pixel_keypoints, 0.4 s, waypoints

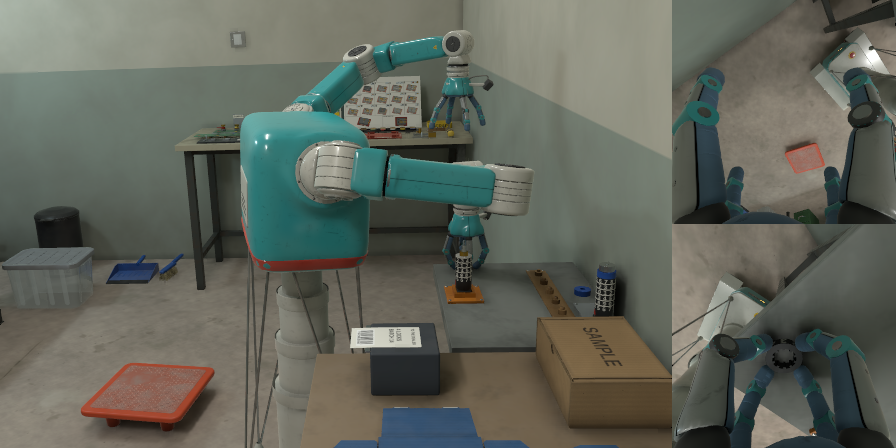R 308 96 1696, 3 96 27, 0 27 -96, 33, tips 0 -24 123, 23 0 123, 0 23 123, -23 0 123. L 334 -276 1962, 4 96 27, 19 26 -95, 126, tips 0 73 123, 73 0 123, 0 -73 123, -73 0 123. Base. Camera 583, -4 -96 -28

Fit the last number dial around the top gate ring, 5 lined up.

R628482499627551494629558505t500509496i486500494m500486494r514500494 L620283500629354500611344500 B500500500
